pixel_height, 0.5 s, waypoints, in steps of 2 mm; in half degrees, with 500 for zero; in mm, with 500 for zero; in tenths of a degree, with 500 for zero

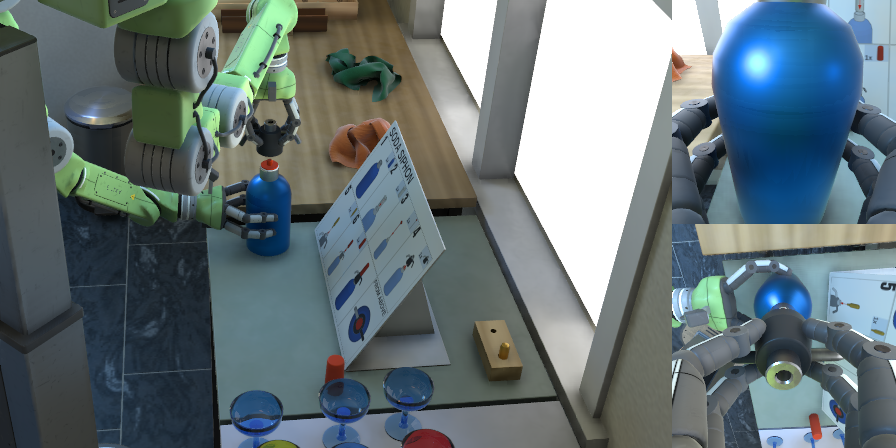R -76 992 1663, 0 100 0, 99 0 11, 26, tips 19 -21 145, 18 22 146, -18 21 146, -18 -22 146. L -77 1170 1662, 99 9 11, 11 0 -99, 84, tips 18 51 147, 18 -49 146, -18 -50 146, -18 51 146. Base. Camera 1997, 3 58 81, 100 -5 0

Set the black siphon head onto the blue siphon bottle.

R269144492500493500486t499517493i500471486m500471486r500530486 L268209414500500500485t500479499i500536494m500537494r500460494 B500500500
